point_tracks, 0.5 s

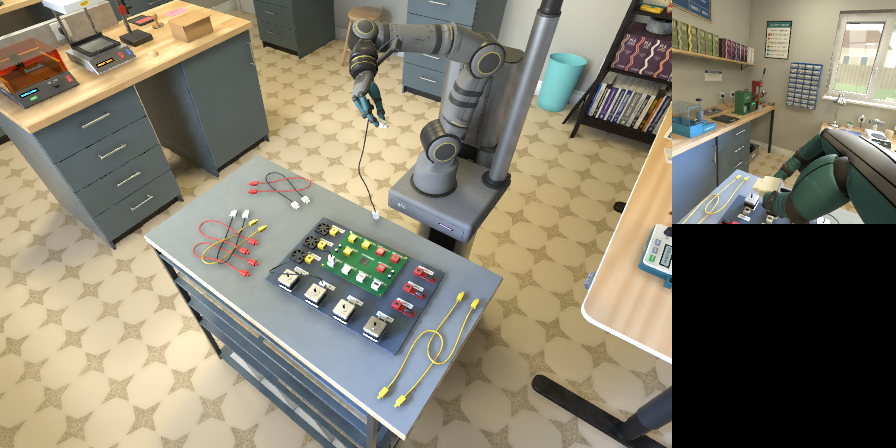R 95 -231 904, 48 86 17, -61 46 -65, 5, tips 12 27 104, 13 51 105, 6 37 52. Base. Camera 1758, -5 -68 -73
0: (352.4, 69.6, 0.884)
1: (380.7, 117.7, 0.912)
2: (374.6, 121.1, 0.896)
3: (0.012, 0.027, 0.104)
4: (0.013, 0.051, 0.105)
5: (0.006, 0.037, 0.052)
base: (0.000, 0.000, 0.000)

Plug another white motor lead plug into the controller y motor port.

0: (352.0, 95.6, 0.908)
1: (378.9, 142.2, 0.934)
2: (374.2, 145.1, 0.921)
3: (0.015, 0.046, 0.097)
4: (0.016, 0.032, 0.097)
5: (0.006, 0.038, 0.052)
